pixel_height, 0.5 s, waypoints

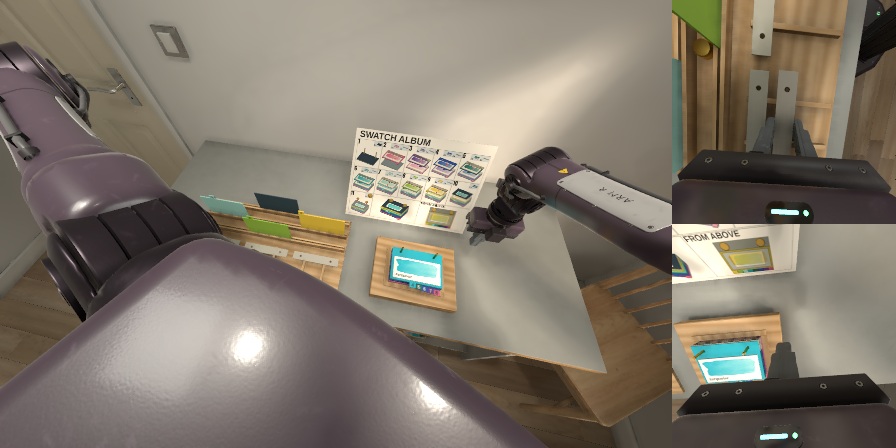R 386 598 314, 1 100 0, 98 -1 -21, 0. L -409 715 348, 25 97 -5, -20 0 -98, 26. Base. Head 39 58. Camera 752, 0 85 52, 100 0 0

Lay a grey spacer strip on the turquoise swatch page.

R474240153 L232248073500500500474 B500500500
